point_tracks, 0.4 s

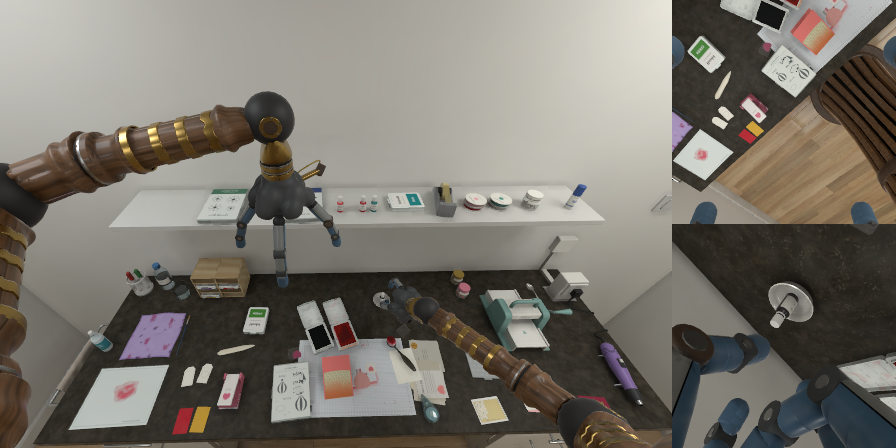R 240 314 1130, -14 17 98, -97 15 -17, 40, tips 0 -30 179, -26 0 114, 0 30 179, -60 0 179. L -110 40 641, 0 75 66, 100 -1 2, 195, tips 0 110 179, 110 0 179, 0 -110 179, -110 0 179. Camera 1152, 0 -75 -66
0: (405.2, 303.5, 1.013)
1: (400.5, 298.5, 1.135)
2: (386.8, 301.5, 1.125)
3: (0.000, -0.030, 0.179)
4: (-0.026, 0.000, 0.114)
5: (0.000, 0.030, 0.179)
6: (-0.060, 0.000, 0.179)
10: (281.1, 198.0, 0.562)
11: (334.2, 239.5, 0.642)
12: (240.9, 240.7, 0.639)
13: (0.000, 0.110, 0.179)
14: (0.110, 0.000, 0.179)
15: (0.000, -0.110, 0.179)
16: (-0.110, 0.000, 0.179)

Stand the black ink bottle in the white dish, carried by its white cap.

done
